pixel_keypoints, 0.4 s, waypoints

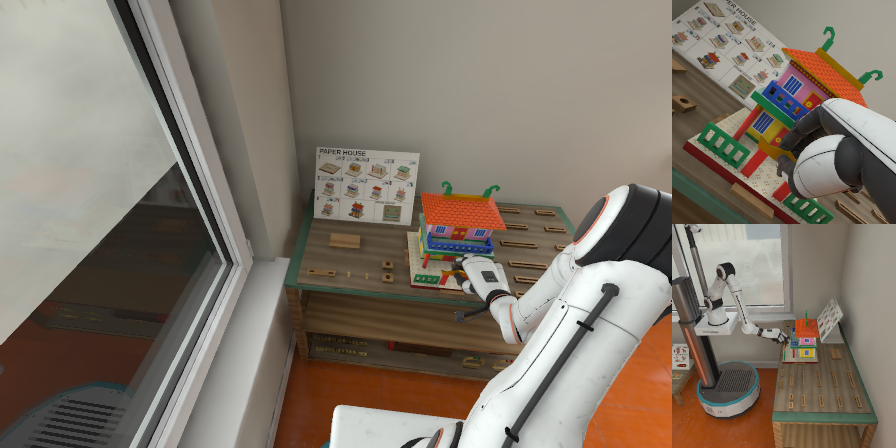R 403 183 934, 3 33 95, 1 -95 33, 0, tips 26 80 166, 30 99 179, 7 97 178, -14 57 94, -30 55 85. Base. Camera 1615, 0 -72 -70

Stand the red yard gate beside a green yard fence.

R637573501622593496620572505t496478510i500507500m500506500l500500500 B500500500
